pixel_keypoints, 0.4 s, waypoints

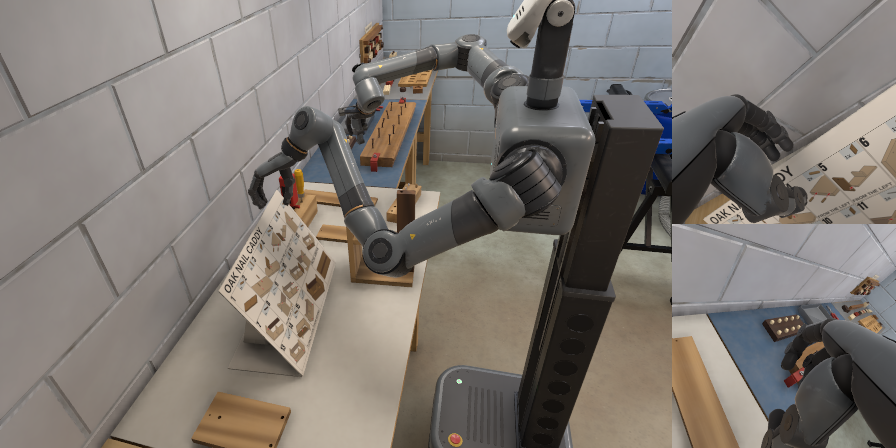R 68 -290 1514, 5 78 63, -24 -60 76, 27, tips 17 16 108, 27 75 109, 6 44 75, -13 40 67. L -156 -61 1129, 2 91 42, 100 1 -7, 41, tips 17 -18 123, 26 -75 125, 6 -75 125, -15 -75 121. Base. Camera 892, -8 -82 -57

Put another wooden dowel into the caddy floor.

R536339525537390527536384518t500513499i499489500m500500500r500500500 L434394500451463500425462500t500501500i500500500m500500500r500500500
